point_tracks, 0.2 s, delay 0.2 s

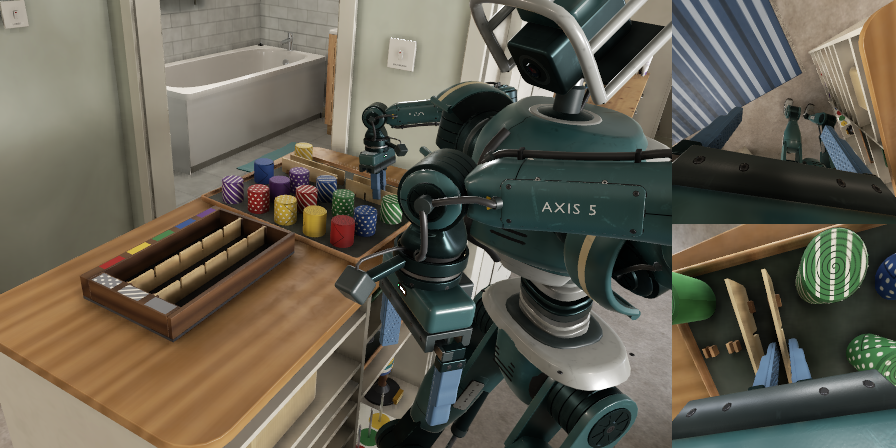R 115 -82 1514, 7 92 38, -57 35 -74, 15. L 80 154 594, -6 88 46, -31 -46 83, 110. Base. Camera 659, 6 -88 -46
0: (376.3, 148.8, 1.468)
1: (381.4, 190.2, 1.527)
2: (374.6, 194.3, 1.500)
10: (426.1, 272.9, 0.539)
11: (387.1, 331.0, 0.649)
12: (439.3, 414.7, 0.540)
base: (0.000, 0.000, 0.000)

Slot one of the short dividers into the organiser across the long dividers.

0: (376.3, 148.8, 1.468)
1: (380.1, 191.0, 1.522)
2: (375.8, 193.6, 1.506)
10: (426.1, 273.2, 0.539)
11: (387.2, 331.3, 0.649)
12: (439.4, 415.1, 0.540)
